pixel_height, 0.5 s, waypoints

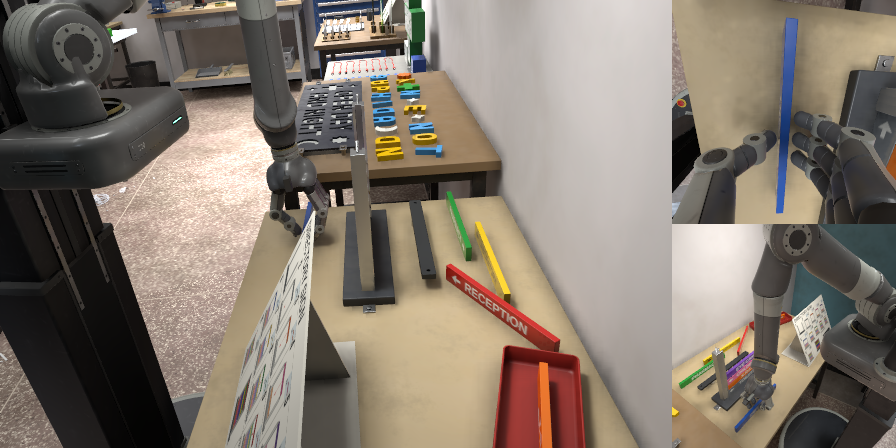R -128 585 1069, 11 99 -1, 99 -11 -4, 20, tips 0 -22 176, 30 21 178, 0 21 178, -30 21 178. Base. Camera 623, -5 48 88, 100 9 0

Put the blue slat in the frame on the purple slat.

R304228031500500500480t500508499i500493500m500493500r500493500 B501500500
